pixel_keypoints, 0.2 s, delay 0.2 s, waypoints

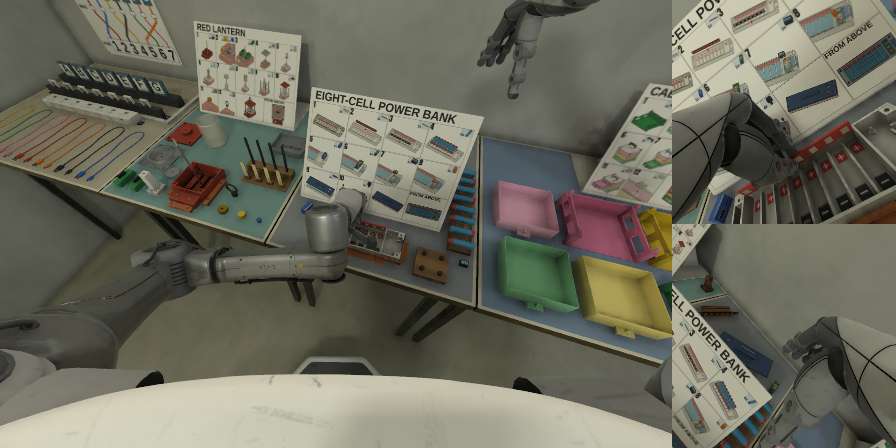R 301 -280 473, 0 57 82, 1 -82 57, 104, tips 9 -10 133, 25 112 135, 7 113 135, -11 113 131. L 50 -14 689, 9 37 93, -30 90 -33, 0, tips 17 -43 134, 26 -58 135, 7 -58 135, -11 -46 60. Base. Camera 602, 0 -57 -82

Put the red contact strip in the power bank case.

R702149499 L518462510517496509519487509t498487496i498506498m500505497r500500500 B500500500
